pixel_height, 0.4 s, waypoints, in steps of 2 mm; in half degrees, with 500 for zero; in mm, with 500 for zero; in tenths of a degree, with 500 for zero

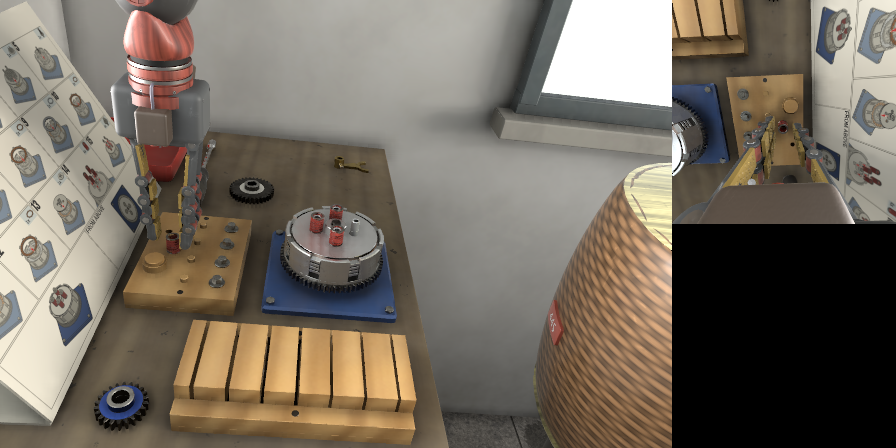R -160 373 534, 0 100 0, -100 0 -1, 28. Base. Camera 1256, 6 55 84, 99 -12 0

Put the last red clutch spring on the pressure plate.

R171226440500499500480 B500500500
